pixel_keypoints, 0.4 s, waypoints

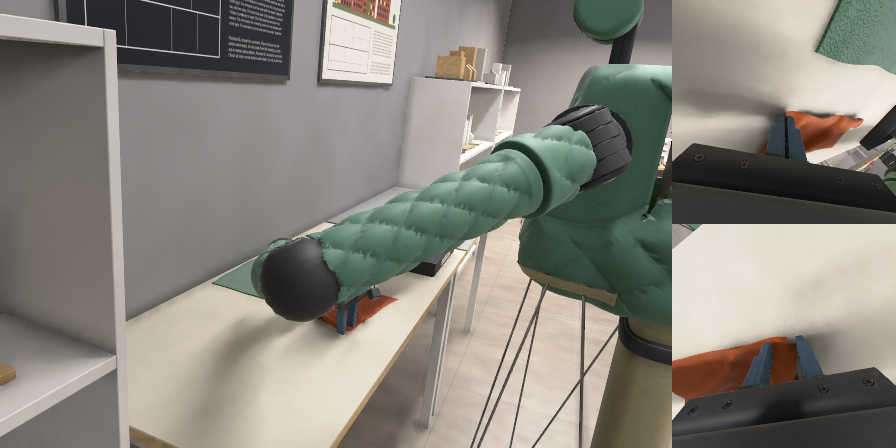R 26 257 1297, -6 92 38, -59 28 -76, 33. L -66 228 1344, 28 73 62, 34 -68 65, 2. Base. Camera 618, 8 -96 -28

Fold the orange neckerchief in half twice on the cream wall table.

R515585510516641506506652511 L459583500476624498473631502 B500500500
